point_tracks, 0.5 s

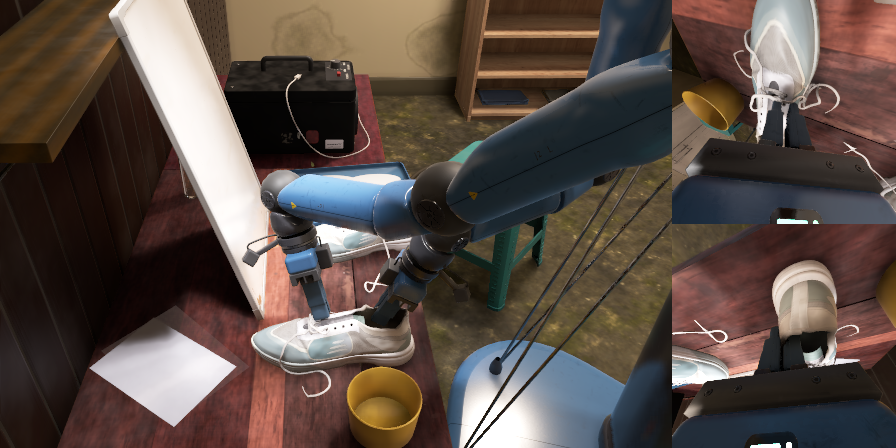R 81 163 1067, -43 70 57, -13 58 -80, 8. L -27 153 1048, 28 92 27, 5 -30 95, 10. Base. Camera 825, 1 -80 -60
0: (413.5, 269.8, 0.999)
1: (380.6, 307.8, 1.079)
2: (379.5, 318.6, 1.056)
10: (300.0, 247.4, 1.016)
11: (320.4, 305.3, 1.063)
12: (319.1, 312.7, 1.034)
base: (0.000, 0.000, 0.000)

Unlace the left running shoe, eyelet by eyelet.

0: (413.3, 270.8, 1.001)
1: (380.5, 310.2, 1.078)
2: (379.8, 317.9, 1.062)
10: (298.6, 248.9, 1.017)
11: (318.8, 307.3, 1.062)
12: (317.7, 313.5, 1.038)
